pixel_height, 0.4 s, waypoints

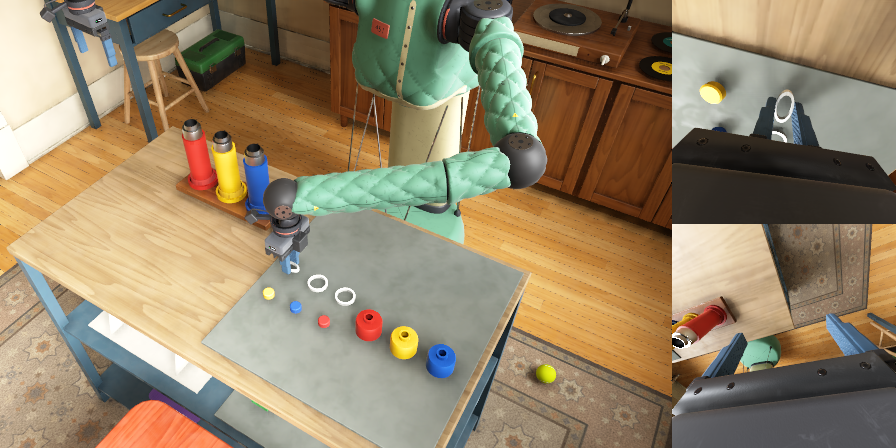R -623 752 1377, 0 100 0, -80 0 60, 110. L -119 1046 912, 0 100 0, 53 0 85, 23. Base. Camera 1080, -1 71 71, 100 1 0

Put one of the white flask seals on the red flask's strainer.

R096053328500500500500 L255207142500500500497 B500500500
